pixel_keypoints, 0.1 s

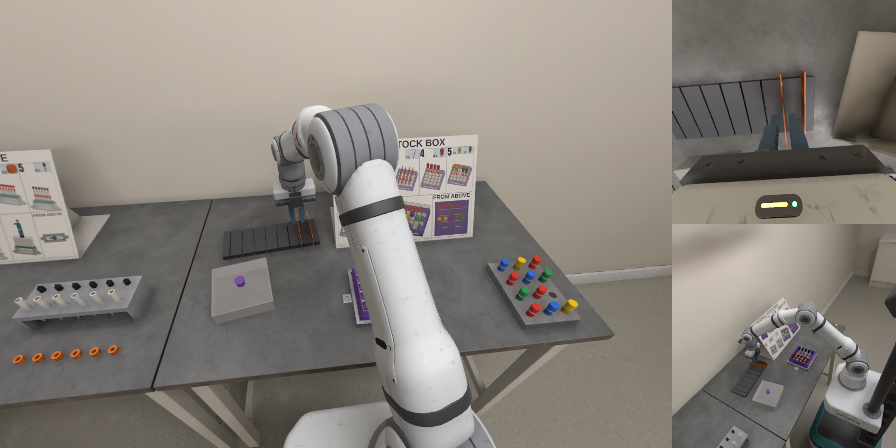R -113 -16 850, 1 73 68, 97 -16 17, 14. Base. Camera 1439, 0 -73 -68

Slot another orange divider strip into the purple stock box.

R457442503455493503467490503
